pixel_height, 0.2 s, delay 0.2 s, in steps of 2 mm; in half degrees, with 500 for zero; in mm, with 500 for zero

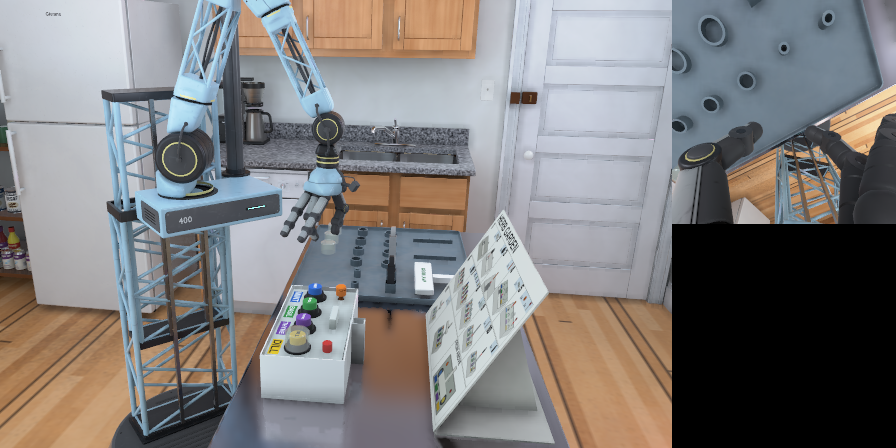R -25 513 1500, -3 100 -4, -65 -5 -76, 58, tips 0 -41 176, 30 123 158, 0 39 178, -30 124 157. Camera 1538, 0 31 95, 100 -1 0

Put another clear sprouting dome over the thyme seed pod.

R327228498501502499501t500499500i500501499m500500500r500499501
